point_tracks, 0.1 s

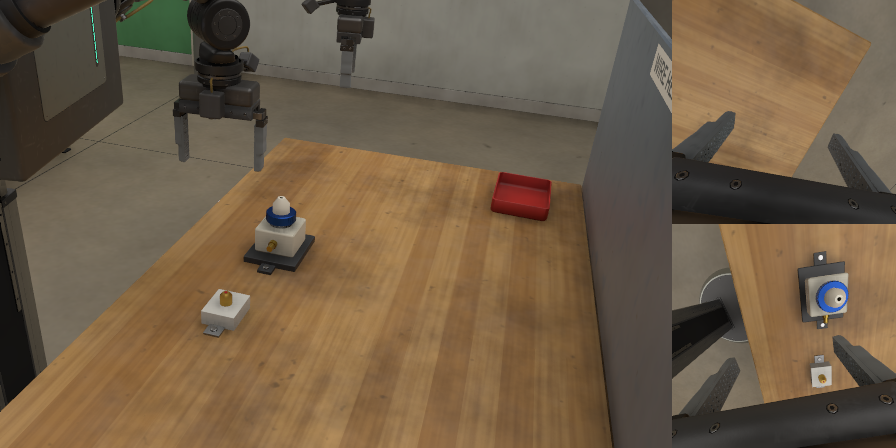R -178 -103 1026, -6 88 46, 98 14 -13, 110. L 24 -307 1351, -6 88 47, 10 -46 88, 110. Base. Camera 575, 6 -88 -47
0: (218.6, 80.5, 0.970)
1: (180.3, 151.4, 1.035)
2: (260.6, 161.8, 1.017)
10: (351.1, 12.1, 1.295)
11: (349.3, 64.7, 1.408)
12: (344.3, 81.3, 1.293)
base: (0.000, 0.000, 0.000)

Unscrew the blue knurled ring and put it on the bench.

0: (228.1, 83.5, 0.974)
1: (203.3, 146.9, 1.067)
2: (257.7, 171.7, 0.994)
10: (351.4, 12.2, 1.294)
11: (349.5, 64.7, 1.408)
12: (344.5, 81.4, 1.293)
